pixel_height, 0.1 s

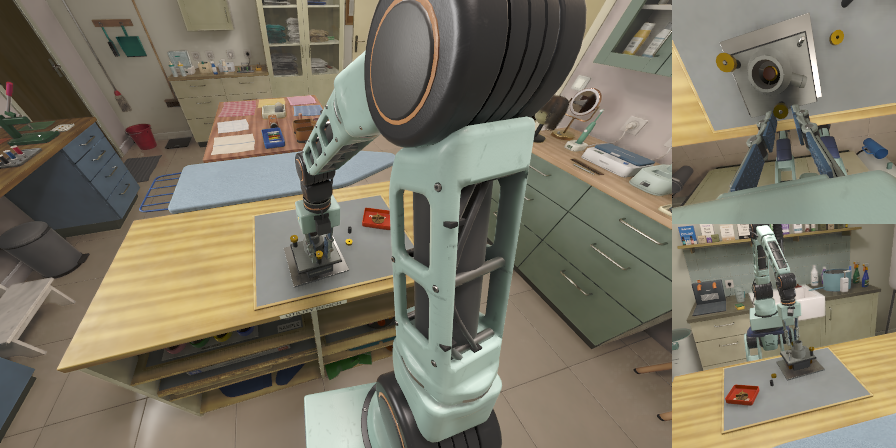R -44 527 426, -1 100 0, 94 1 34, 29. Base. Camera 649, 0 69 72, 100 0 0

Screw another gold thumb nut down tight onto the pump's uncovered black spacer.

R319250121500500500499 B500500500
